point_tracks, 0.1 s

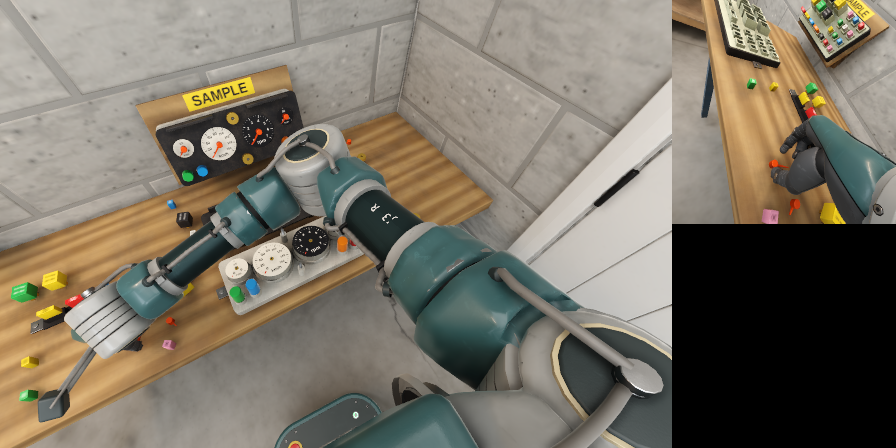R -382 217 538, 0 57 82, -96 -23 16, 13, tips 15 27 124, 16 66 125, 7 44 75, -10 40 66, -21 39 59. Base. Camera 599, 0 -57 -82
0: (78.2, 322.9, 0.440)
1: (133.1, 344.7, 0.536)
2: (117.9, 339.5, 0.541)
3: (0.015, 0.027, 0.124)
4: (0.016, 0.066, 0.125)
5: (0.007, 0.044, 0.075)
6: (-0.010, 0.040, 0.066)
7: (-0.021, 0.039, 0.059)
base: (0.000, 0.000, 0.000)

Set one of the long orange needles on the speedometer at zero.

0: (79.7, 322.5, 0.441)
1: (134.1, 344.2, 0.537)
2: (118.9, 339.2, 0.542)
3: (0.016, 0.028, 0.124)
4: (0.015, 0.067, 0.125)
